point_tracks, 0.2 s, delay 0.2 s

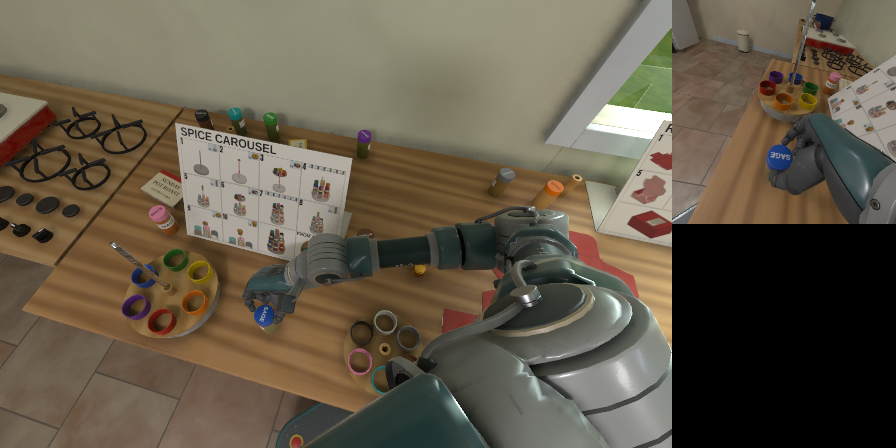R -151 187 654, -19 81 56, -90 -37 23, 26, tips 15 18 124, 15 76 125, 6 43 74, -10 40 66, -21 39 60. Base. Head -29 57. Camera 742, 0 -54 -84
0: (266.9, 270.8, 0.587)
1: (272.7, 316.5, 0.649)
2: (254.0, 307.0, 0.659)
3: (0.015, 0.018, 0.124)
4: (0.015, 0.076, 0.125)
5: (0.006, 0.043, 0.074)
6: (-0.010, 0.040, 0.066)
7: (-0.021, 0.039, 0.060)
base: (0.000, 0.000, 0.000)
head: (-0.500, 1.001)

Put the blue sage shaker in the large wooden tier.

0: (267.5, 271.1, 0.589)
1: (269.4, 314.6, 0.654)
2: (258.3, 309.0, 0.660)
3: (0.016, 0.032, 0.122)
4: (0.016, 0.060, 0.123)
5: (0.006, 0.043, 0.071)
6: (-0.010, 0.040, 0.063)
7: (-0.021, 0.039, 0.057)
